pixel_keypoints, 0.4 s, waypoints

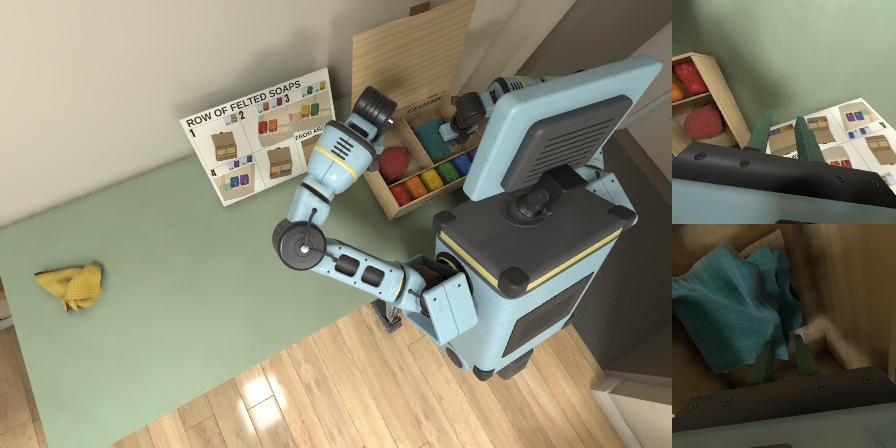R 388 -274 1189, 1 27 96, 94 -34 9, 27. L 27 -150 880, -24 39 89, -97 -9 -22, 32. Base. Camera 1868, 10 -30 -95

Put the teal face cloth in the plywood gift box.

R622353503604385503617378503 L524368500 B500500500
